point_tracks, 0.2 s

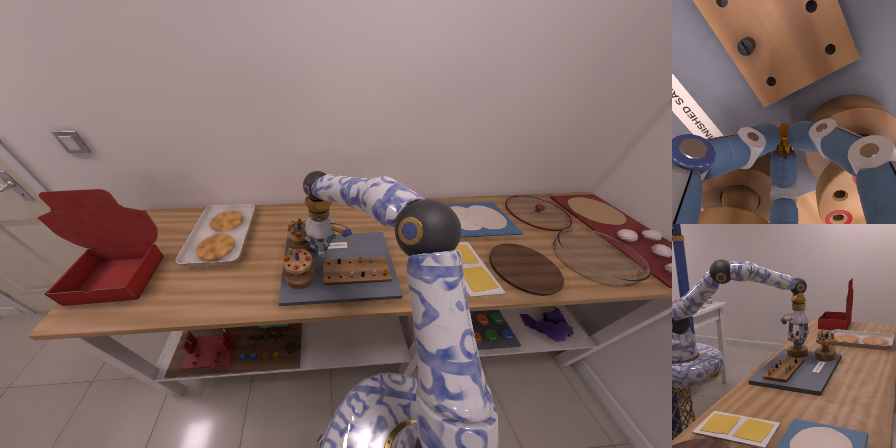R -49 85 768, 0 74 67, -82 38 -42, 7, tips 0 -12 146, 10 5 146, -10 6 146. Base. Camera 685, 0 -75 -66
0: (318.7, 221.8, 0.688)
1: (323.8, 246.8, 0.774)
2: (316.8, 250.3, 0.763)
3: (0.000, -0.012, 0.146)
4: (0.010, 0.005, 0.146)
5: (-0.010, 0.006, 0.146)
base: (0.000, 0.000, 0.000)

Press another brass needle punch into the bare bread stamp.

0: (310.9, 216.5, 0.670)
1: (316.0, 243.5, 0.754)
2: (310.3, 245.4, 0.747)
3: (0.000, -0.003, 0.142)
4: (-0.003, -0.002, 0.138)
5: (0.003, -0.001, 0.139)
